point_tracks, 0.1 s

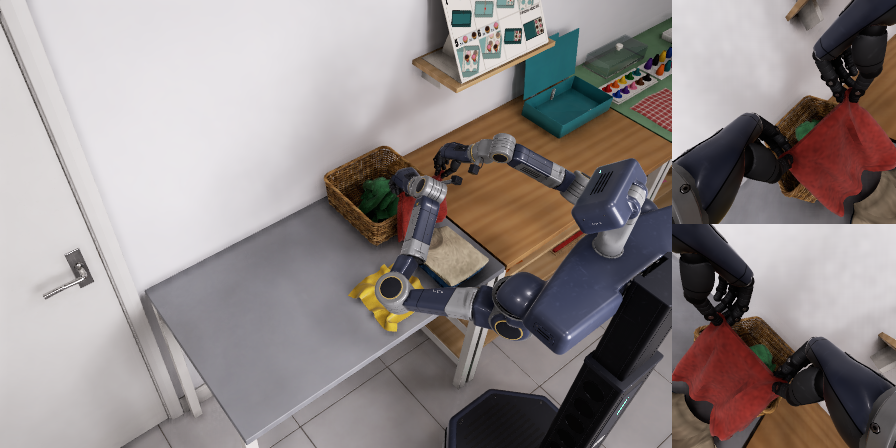R 331 -164 1994, -25 55 80, -79 -59 15, 3, tips 17 36 125, 22 53 126, 4 54 127, -13 47 122, -28 49 110. L 217 -99 1935, -8 45 89, 33 86 -40, 1, tips 16 -42 122, 21 -58 125, 4 -58 125, -12 -53 122, -27 -55 109. Base. Camera 2389, 0 -69 -73
0: (454.8, 146.8, 1.899)
1: (442.3, 173.2, 1.993)
2: (436.5, 169.1, 1.996)
3: (0.017, 0.036, 0.125)
4: (0.022, 0.053, 0.126)
5: (0.004, 0.054, 0.127)
6: (-0.013, 0.047, 0.122)
7: (-0.028, 0.049, 0.110)
10: (413.1, 170.5, 1.828)
11: (406.9, 193.8, 1.931)
12: (404.4, 188.0, 1.939)
13: (0.016, -0.042, 0.122)
14: (0.021, -0.058, 0.125)
15: (0.004, -0.058, 0.125)
16: (-0.012, -0.053, 0.122)
17: (-0.027, -0.055, 0.109)
base: (0.000, 0.000, 0.000)

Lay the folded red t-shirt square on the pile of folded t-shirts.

0: (454.9, 152.2, 1.910)
1: (441.8, 177.5, 2.005)
2: (436.7, 173.8, 2.007)
3: (0.017, 0.057, 0.117)
4: (0.020, 0.040, 0.122)
5: (0.004, 0.046, 0.124)
7: (-0.027, 0.049, 0.110)
10: (413.5, 175.8, 1.838)
11: (406.9, 197.9, 1.942)
12: (404.5, 192.4, 1.950)
13: (0.017, -0.051, 0.118)
14: (0.020, -0.051, 0.123)
15: (0.004, -0.054, 0.123)
